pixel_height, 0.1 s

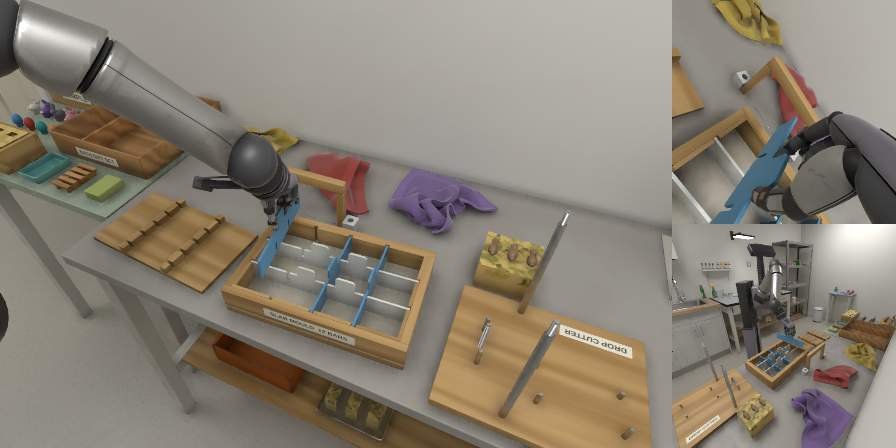R -108 489 552, -1 100 -2, 25 3 97, 20, tips 13 16 104, 12 60 106, 6 38 53, -9 36 48. Base. Camera 651, -1 68 73, 100 2 0

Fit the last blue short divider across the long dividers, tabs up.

R290224150499514499485t501510498i501490497m500500500r500499501
